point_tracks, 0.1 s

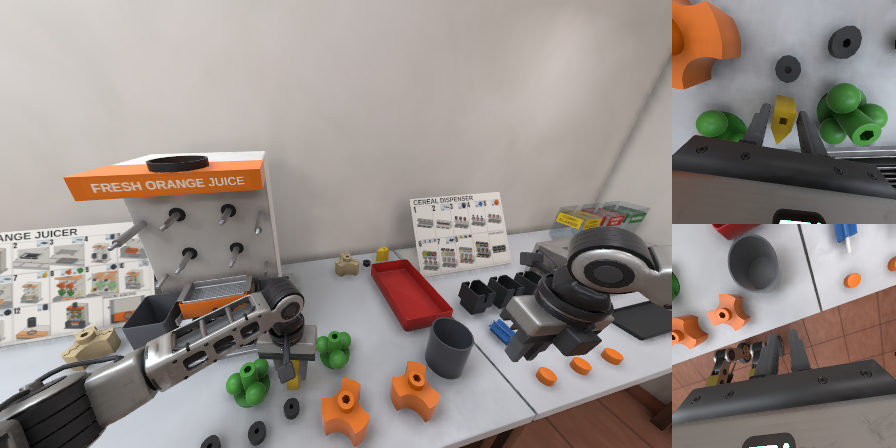R 310 214 375, -2 83 55, 100 -4 9, 15. L -96 325 492, 0 91 42, -100 -2 3, 38. Base. Camera 543, 0 -91 -42
0: (561.2, 305.7, 0.309)
1: (510.2, 351.7, 0.373)
2: (529.8, 349.8, 0.376)
10: (286.6, 332.6, 0.442)
11: (278.5, 370.2, 0.493)
12: (304.7, 371.2, 0.492)
base: (0.000, 0.000, 0.000)

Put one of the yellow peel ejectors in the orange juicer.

0: (561.4, 305.7, 0.308)
1: (510.4, 351.7, 0.373)
2: (529.9, 349.9, 0.376)
10: (286.5, 332.6, 0.442)
11: (287.0, 370.6, 0.493)
12: (296.1, 370.9, 0.492)
